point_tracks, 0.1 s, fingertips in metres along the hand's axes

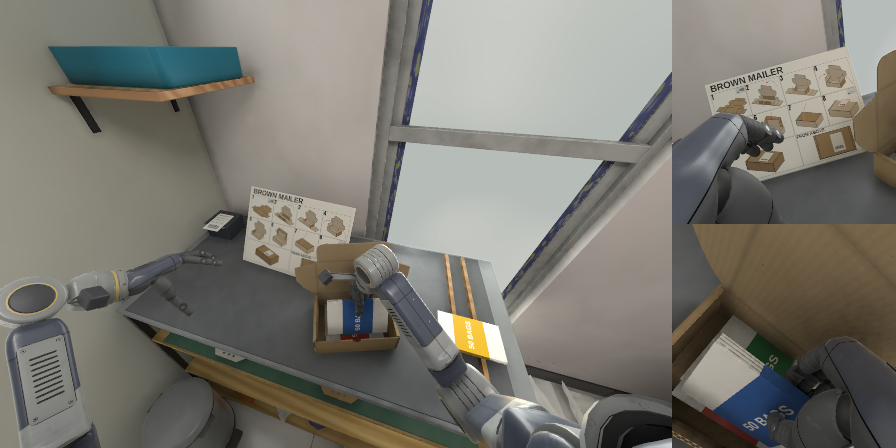R 61 239 624, 2 94 35, -7 -34 94, 9, tips 16 37 123, 21 60 125, 4 60 125, -13 61 121, -28 88 109. L -309 141 519, 50 57 65, -24 81 -53, 96, tips 15 12 123, 21 -106 124, 4 -106 125, -12 -107 121, -28 -105 102. Base. Camera 1510, 0 -79 -62
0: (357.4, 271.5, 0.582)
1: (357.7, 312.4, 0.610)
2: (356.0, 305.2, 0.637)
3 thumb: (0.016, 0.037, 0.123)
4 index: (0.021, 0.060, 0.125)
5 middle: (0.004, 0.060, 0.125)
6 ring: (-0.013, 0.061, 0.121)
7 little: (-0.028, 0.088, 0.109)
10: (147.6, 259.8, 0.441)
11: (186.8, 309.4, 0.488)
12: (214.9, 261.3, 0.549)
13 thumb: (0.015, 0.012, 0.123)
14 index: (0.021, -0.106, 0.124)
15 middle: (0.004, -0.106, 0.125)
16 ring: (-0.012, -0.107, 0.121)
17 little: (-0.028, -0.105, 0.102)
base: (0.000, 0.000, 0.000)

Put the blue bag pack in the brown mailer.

0: (355.2, 268.4, 0.591)
1: (355.4, 307.7, 0.623)
2: (354.3, 302.8, 0.642)
3 thumb: (0.017, 0.045, 0.120)
4 index: (0.020, 0.055, 0.123)
5 middle: (0.004, 0.058, 0.124)
7 little: (-0.027, 0.090, 0.109)
10: (147.5, 259.8, 0.441)
11: (186.8, 309.4, 0.488)
12: (214.9, 261.3, 0.549)
16 ring: (-0.013, -0.107, 0.121)
17 little: (-0.028, -0.104, 0.102)
